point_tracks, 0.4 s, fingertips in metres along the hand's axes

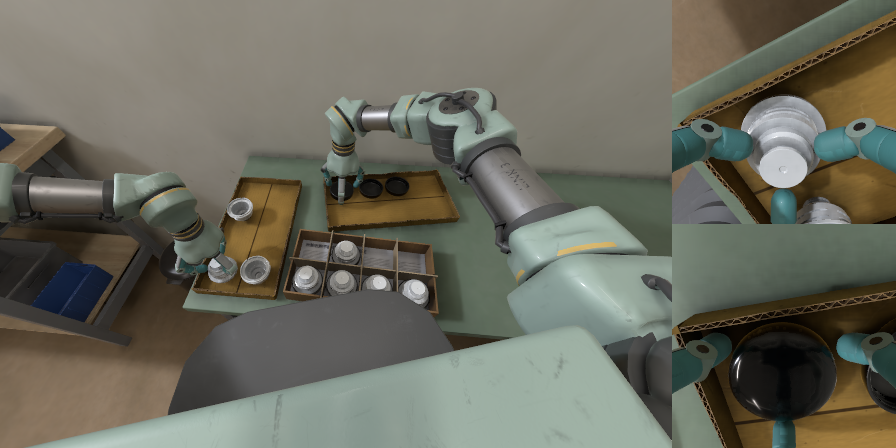R 19 -110 779, 0 58 82, 83 46 -32, 81, tips 0 -48 146, 42 25 146, -42 24 146. L -285 97 603, -1 58 81, 2 -81 58, 45, tips 0 30 133, 27 -15 133, -26 -15 133. Base. Camera 591, 0 -58 -81
0: (342.1, 157.4, 0.681)
1: (327.9, 181.3, 0.795)
2: (354.9, 194.6, 0.762)
3 thumb: (0.000, -0.048, 0.146)
4 index: (0.042, 0.025, 0.146)
5 middle: (-0.042, 0.024, 0.146)
10: (195.1, 236.6, 0.506)
11: (221.3, 251.4, 0.622)
12: (213.4, 275.6, 0.585)
13 thumb: (0.000, 0.030, 0.133)
14 index: (0.027, -0.015, 0.133)
15 middle: (-0.026, -0.015, 0.133)
base: (0.000, 0.000, 0.000)

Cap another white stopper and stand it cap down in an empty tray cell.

0: (342.2, 157.4, 0.681)
1: (331.1, 182.8, 0.791)
2: (351.5, 192.9, 0.766)
3 thumb: (0.000, -0.036, 0.146)
4 index: (0.030, 0.017, 0.145)
5 middle: (-0.030, 0.017, 0.145)
10: (195.0, 236.6, 0.506)
11: (219.6, 256.4, 0.614)
12: (215.2, 270.1, 0.593)
13 thumb: (0.000, 0.021, 0.133)
14 index: (0.017, -0.010, 0.133)
15 middle: (-0.016, -0.009, 0.133)
